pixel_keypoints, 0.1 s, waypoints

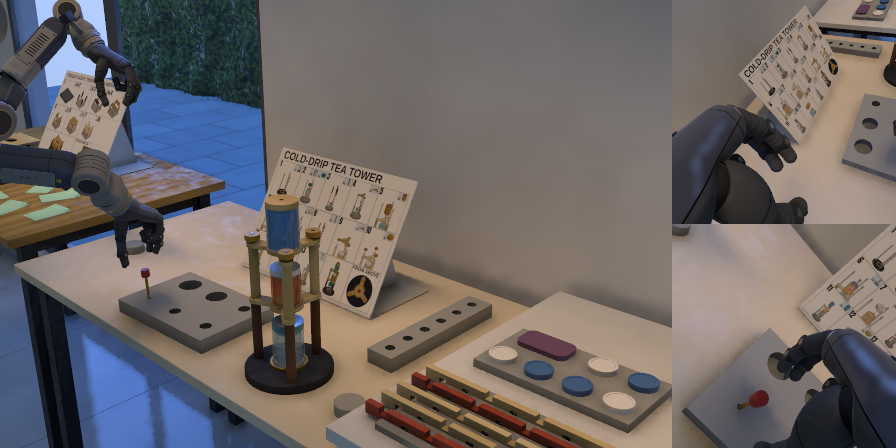R -405 61 1678, 2 94 35, 49 -31 81, 66, tips 15 7 124, 24 88 125, 7 88 125, -10 40 66, -21 39 60. L -507 -285 1882, 3 100 -8, -100 3 -2, 32, tips 15 -24 124, 24 -70 125, 6 -70 125, -10 -40 66, -21 -39 60. Base. Camera 772, -2 -94 -35

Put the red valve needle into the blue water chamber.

R299467507294557511318540502t500510500i500489500m500490500r500500500l500501500 L281239499269315500294314500t500501500i500499500m500501500r500500499l500500500 B500500500
